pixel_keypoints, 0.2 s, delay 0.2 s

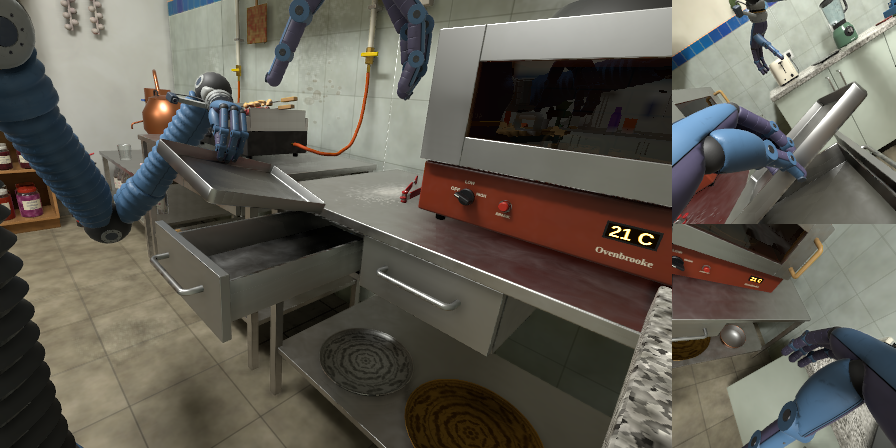R 1 -148 353, -8 94 34, 97 14 -17, 116, tips 15 -27 139, 23 111 142, 6 111 142, -11 111 137. L -243 -144 731, 4 98 -20, -64 18 75, 2, tips 16 -33 144, 22 -52 143, 6 -48 142, -10 -48 137. Camera 977, 7 -94 -34

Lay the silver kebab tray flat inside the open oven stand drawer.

R510106500438278500567291500 L396365556394438537396434544t501479498i498516493m500505496r500501499
